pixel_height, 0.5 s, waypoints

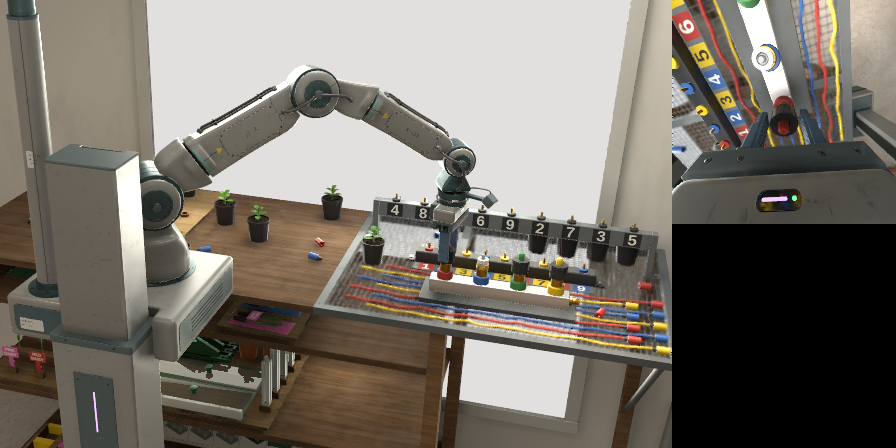R 276 853 1806, 0 100 -1, -44 -1 -90, 45. Base. Camera 962, 1 40 92, 100 -3 0

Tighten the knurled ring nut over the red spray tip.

R447251108500379501500 B500500500
